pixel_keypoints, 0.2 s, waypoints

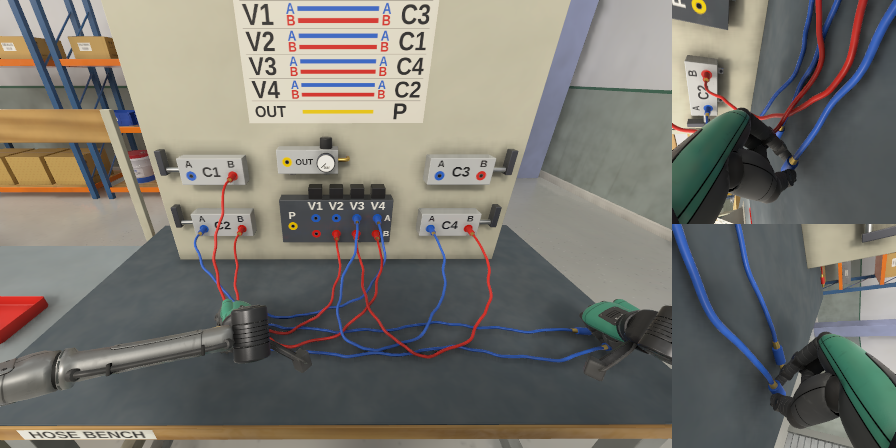R 549 239 567, 60 65 46, -15 -47 87, 1, tips 14 35 124, 18 59 126, 7 44 63, -10 41 57, -22 41 51. L -219 240 571, -61 67 42, -6 48 -87, 0, tips 13 -36 124, 17 -59 125, 7 -44 64, -10 -41 57, -22 -41 52. Base. Head 0 22. Camera 502, 0 -89 -46

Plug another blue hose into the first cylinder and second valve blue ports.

R774625420786678437777668429t503517495i502479492m500501499r499501499l500500499 L415623457385676471388666462t504483494i502517493m500500499r500500499l500500499 B500500500
